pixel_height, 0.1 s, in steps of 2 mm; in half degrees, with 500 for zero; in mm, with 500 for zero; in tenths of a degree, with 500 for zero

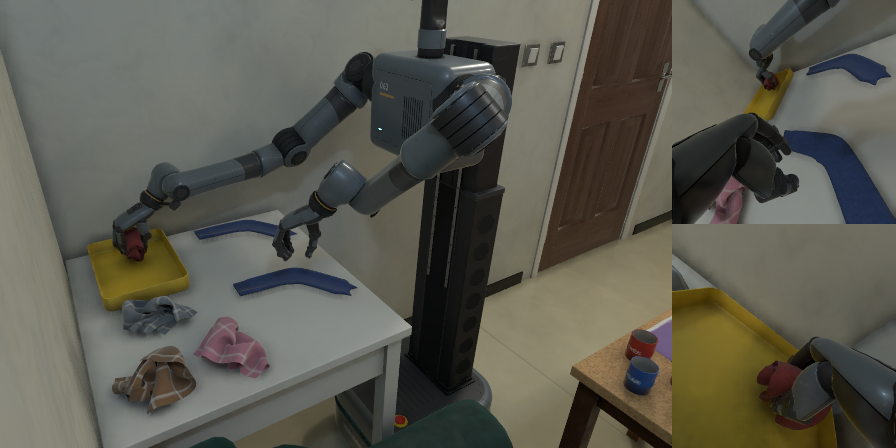R -544 662 1126, -9 99 -6, -86 -11 -50, 11, tips 17 27 124, 24 55 125, 6 55 125, -13 48 122. L -85 578 991, -1 100 -1, 98 1 -22, 28, tips 17 -24 123, 26 -69 125, 6 -69 125, -15 -70 121. Base. Camera 1477, 0 46 89, 100 0 0

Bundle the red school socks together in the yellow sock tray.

R132253405500500500489t500503499i500498499m500499499r500500500 L298250449500500500501t500500500i500500500m500500500r500500500 B500500500
